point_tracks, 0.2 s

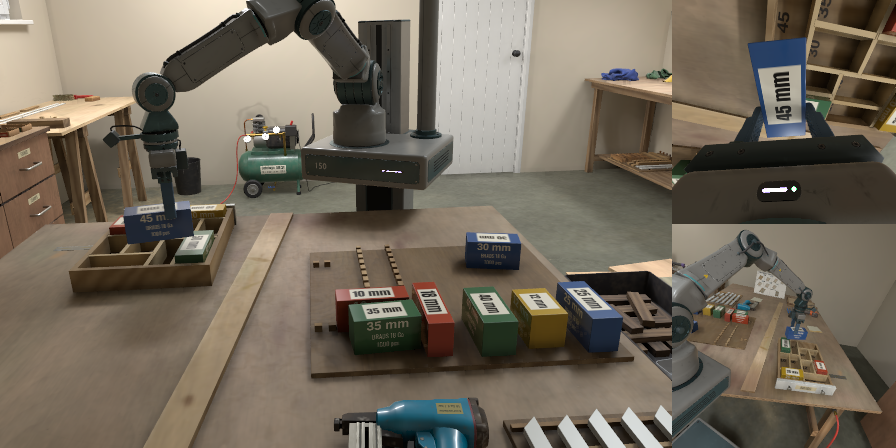R -329 -33 1108, 4 94 33, -29 -31 91, 59. Base. Camera 485, -3 -94 -34
0: (160.5, 146.8, 1.068)
1: (169.4, 212.3, 1.072)
2: (168.6, 201.0, 1.143)
base: (0.000, 0.000, 0.000)

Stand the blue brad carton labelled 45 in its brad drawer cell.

0: (129.9, 149.3, 1.064)
1: (136.1, 214.5, 1.072)
2: (141.8, 204.1, 1.136)
